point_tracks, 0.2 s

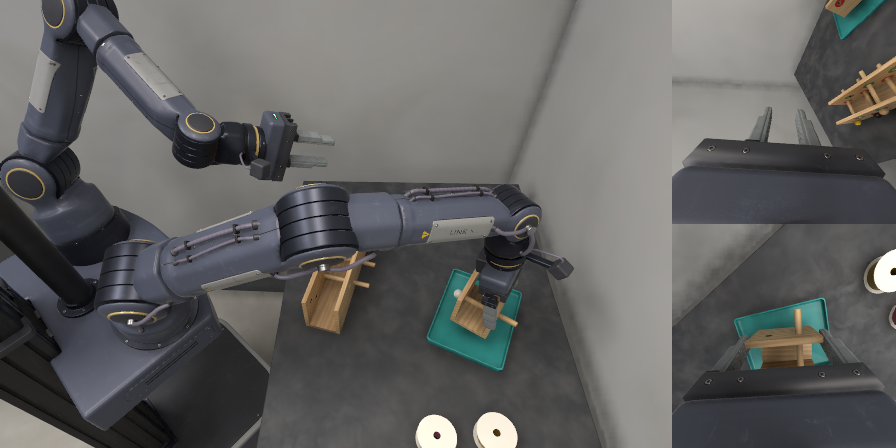R 310 145 777, 20 73 66, -58 63 -52, 99. L -23 -133 756, 88 -1 48, -30 77 57, 34. Camera 794, -4 -66 -75
0: (504.4, 257.0, 0.698)
1: (511.6, 277.8, 0.808)
2: (487.7, 323.8, 0.746)
10: (259.1, 144.8, 0.698)
11: (318.2, 162.8, 0.772)
12: (326.7, 137.2, 0.741)

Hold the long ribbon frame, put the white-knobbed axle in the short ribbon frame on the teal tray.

0: (501.5, 262.2, 0.710)
1: (508.8, 283.9, 0.817)
2: (487.0, 325.9, 0.760)
10: (259.0, 144.7, 0.698)
11: (318.2, 162.6, 0.771)
12: (326.6, 137.0, 0.741)
